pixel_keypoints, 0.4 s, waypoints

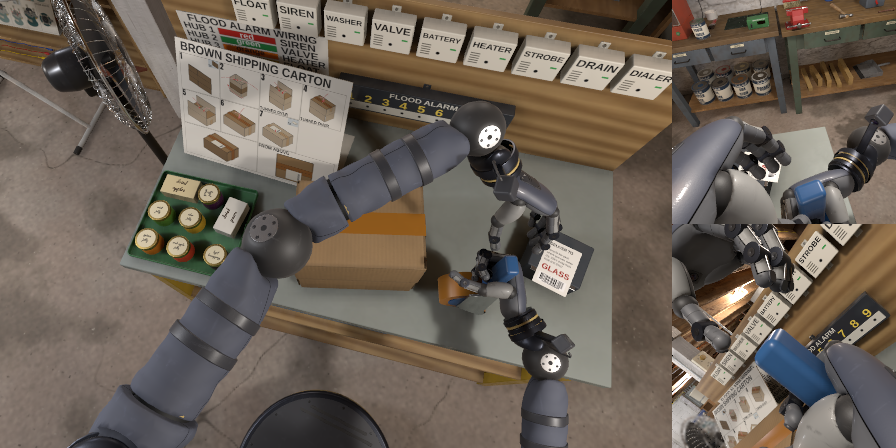R 234 59 772, -90 -42 11, 44 -87 22, 10, tips 15 8 124, 26 27 75, 6 39 65, -10 34 63, -19 27 80. L 292 33 688, -1 76 65, -100 -3 1, 50, tips 15 -15 124, 21 -79 125, 4 -80 125, -13 -80 121, -27 -81 109. Base. Camera 992, -1 -37 -93

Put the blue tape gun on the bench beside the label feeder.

R691589498624560499630534501t500501500i501500499m500502495r499502495l502501501 L697456524657543521693544521t500495500i500505500m500504500r500505500l500504500 B500500500
